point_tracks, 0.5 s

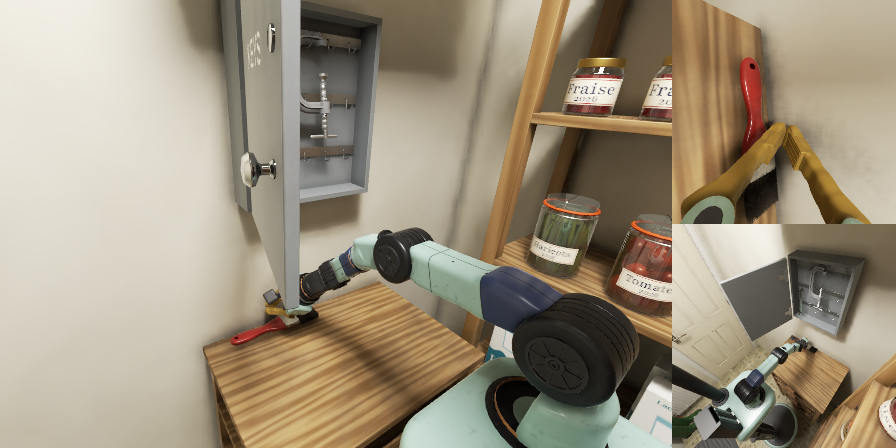R -153 200 778, -67 45 60, -13 -86 49, 0. Camera 1519, 5 -93 -38
0: (301.8, 289.8, 0.707)
1: (271.7, 310.0, 0.773)
2: (271.4, 301.8, 0.783)

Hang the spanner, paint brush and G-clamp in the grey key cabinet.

0: (302.5, 302.0, 0.719)
1: (272.9, 320.9, 0.785)
2: (272.5, 312.7, 0.795)
